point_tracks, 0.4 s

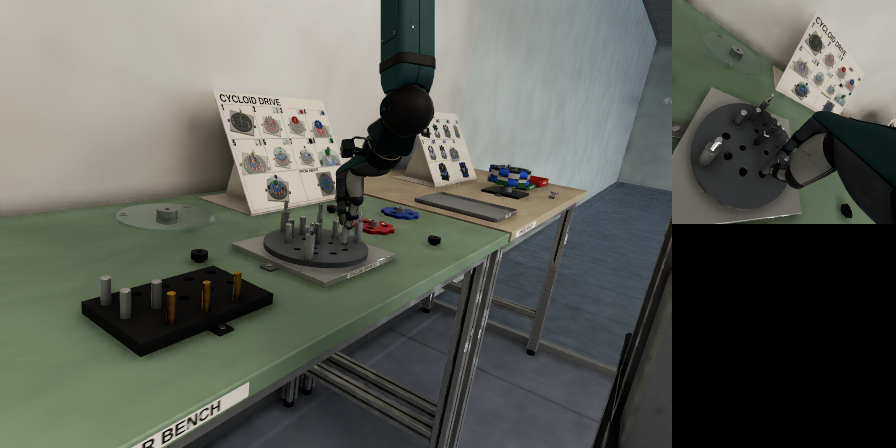R 18 -8 832, -13 95 30, -39 -33 86, 1, tips 15 36 124, 16 57 125, 7 45 64. Base. Camera 297, 12 -95 -27
0: (355.0, 152.5, 0.796)
1: (347.6, 220.5, 0.823)
2: (342.9, 216.8, 0.841)
3: (0.015, 0.036, 0.124)
4: (0.016, 0.057, 0.125)
5: (0.007, 0.045, 0.064)
base: (0.000, 0.000, 0.000)

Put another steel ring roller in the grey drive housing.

0: (355.9, 156.7, 0.800)
1: (348.6, 224.2, 0.827)
2: (344.0, 220.6, 0.844)
3: (0.016, 0.044, 0.122)
4: (0.017, 0.048, 0.122)
5: (0.007, 0.045, 0.063)
